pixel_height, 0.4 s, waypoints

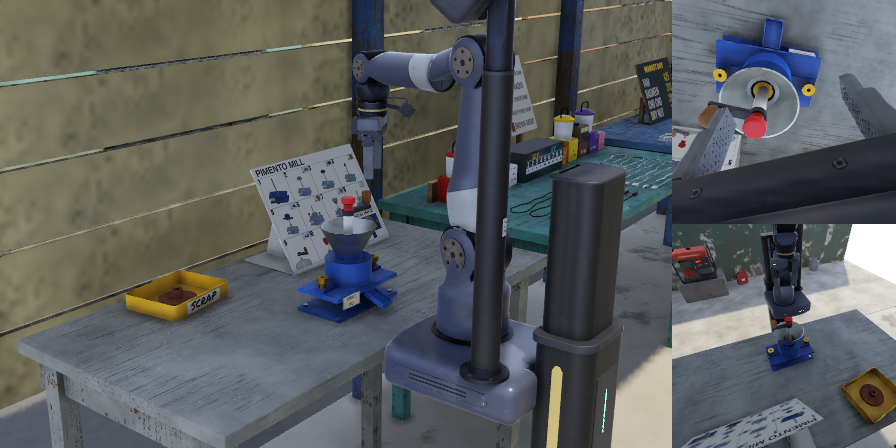R 79 464 1933, 1 100 0, -21 0 -98, 90. Base. Camera 817, 0 29 96, 100 1 0

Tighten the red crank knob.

done
